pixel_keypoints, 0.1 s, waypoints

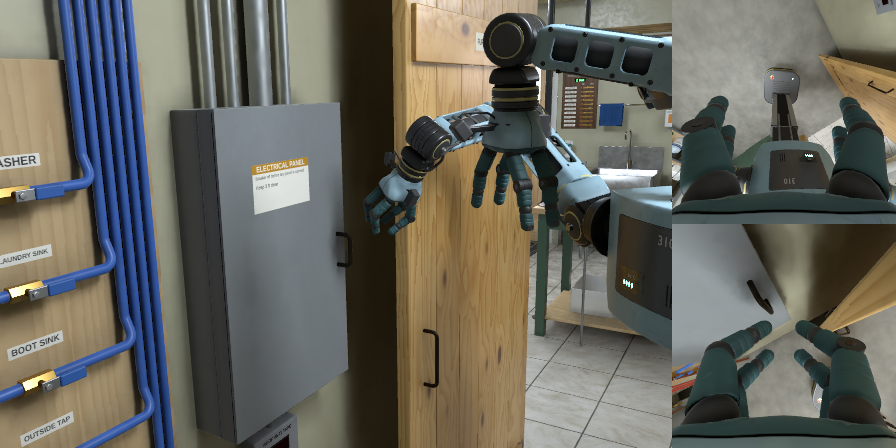R 97 -2 1315, -36 73 58, 87 5 49, 23, tips 19 -20 131, 19 20 131, -19 20 131, -19 -20 131. L 241 -23 852, 5 96 27, -27 -24 93, 112, tips 19 66 131, 19 -66 131, -19 -66 131, -19 66 131. Camera 1636, -3 -98 -20

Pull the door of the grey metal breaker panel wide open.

R556441507520503502537501511t500500500i500500500m500500500r500500500 L678342498653460497703490496
